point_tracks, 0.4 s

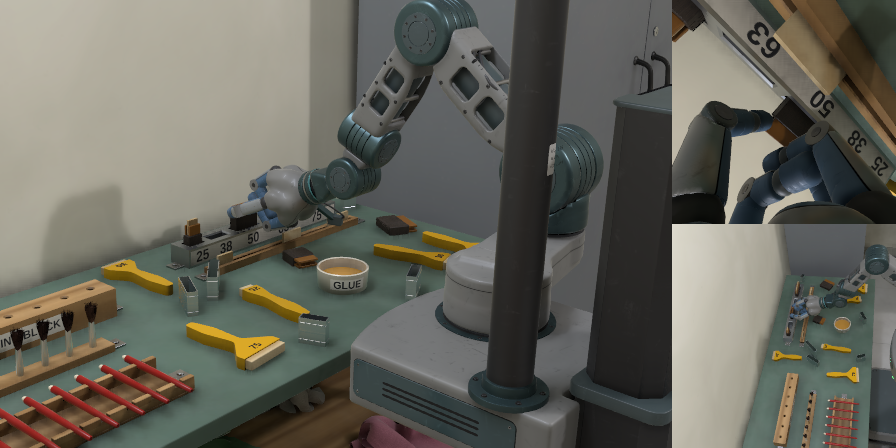R -159 -30 1746, -72 19 67, -62 24 -74, 42, tips 0 -30 156, -15 0 128, 0 31 159, 23 0 97. Base. Camera 615, 2 -95 -33
0: (293.0, 192.7, 1.666)
1: (259.1, 202.6, 1.769)
2: (235.4, 210.4, 1.723)
3: (0.000, -0.030, 0.156)
4: (-0.015, 0.000, 0.128)
5: (0.000, 0.031, 0.159)
6: (0.023, 0.000, 0.097)
base: (0.000, 0.000, 0.000)

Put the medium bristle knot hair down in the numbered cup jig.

0: (292.8, 197.5, 1.669)
1: (256.2, 208.0, 1.767)
2: (238.1, 214.1, 1.731)
3: (0.000, -0.021, 0.153)
4: (-0.018, 0.000, 0.125)
5: (0.000, 0.015, 0.153)
6: (0.024, 0.000, 0.098)
